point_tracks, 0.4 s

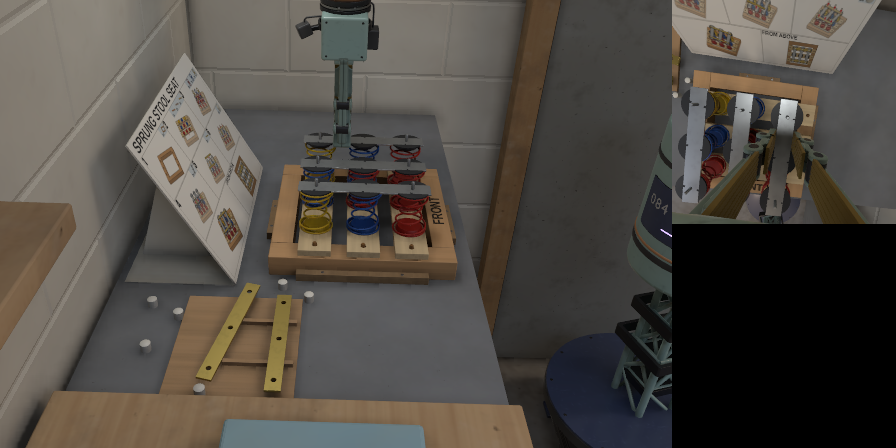R 12 -183 1303, -2 82 57, 2 -57 82, 31. Base. Camera 1575, 2 -84 -55
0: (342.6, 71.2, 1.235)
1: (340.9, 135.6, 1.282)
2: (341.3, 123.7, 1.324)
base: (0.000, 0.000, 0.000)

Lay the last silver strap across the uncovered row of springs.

0: (342.4, 74.6, 1.238)
1: (340.9, 135.0, 1.298)
2: (341.0, 130.3, 1.315)
